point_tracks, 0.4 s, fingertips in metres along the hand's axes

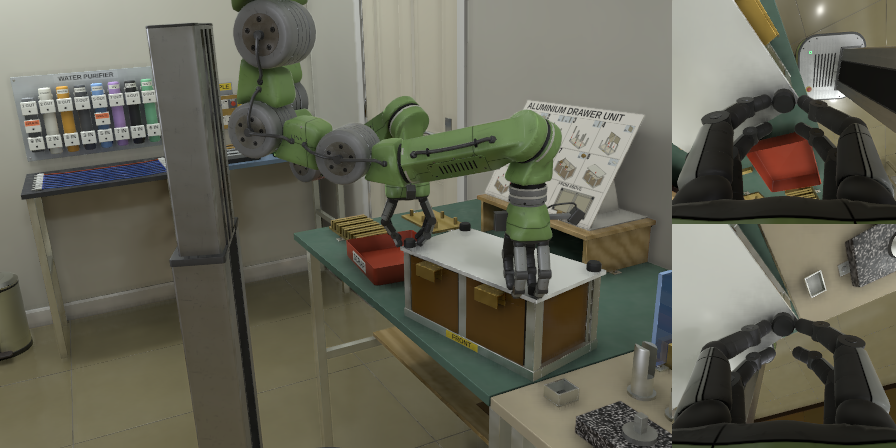R 320 106 1063, 6 95 31, -3 31 -95, 25, tips 18 -21 146, 18 20 146, -18 18 145, -18 -18 145. L 156 29 1340, 6 95 31, -100 5 5, 28, tips 19 22 147, 18 -22 147, -18 -22 147, -18 22 147. Base. Camera 621, -6 -95 -30
0: (525.9, 218.0, 1.026)
1: (520.2, 280.0, 1.084)
2: (527.1, 290.8, 1.041)
3 thumb: (0.018, -0.021, 0.146)
4 index: (0.018, 0.020, 0.146)
5 middle: (-0.018, 0.018, 0.145)
6 ring: (-0.018, -0.018, 0.145)
10: (406.2, 182.0, 1.304)
11: (396.5, 236.9, 1.342)
12: (419.1, 235.8, 1.339)
13 thumb: (0.019, 0.022, 0.147)
14 index: (0.018, -0.022, 0.147)
15 middle: (-0.018, -0.022, 0.147)
16 ring: (-0.018, 0.022, 0.147)
base: (0.000, 0.000, 0.000)

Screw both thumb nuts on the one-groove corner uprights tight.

0: (525.4, 216.8, 1.031)
1: (523.0, 281.0, 1.079)
2: (523.6, 287.1, 1.055)
3 thumb: (0.018, -0.015, 0.144)
4 index: (0.018, 0.013, 0.143)
5 middle: (-0.018, 0.012, 0.143)
6 ring: (-0.018, -0.012, 0.143)
10: (408.7, 181.5, 1.304)
11: (402.4, 235.7, 1.344)
12: (417.8, 236.2, 1.336)
13 thumb: (0.019, 0.017, 0.145)
14 index: (0.018, -0.016, 0.145)
15 middle: (-0.018, -0.015, 0.145)
16 ring: (-0.018, 0.015, 0.145)
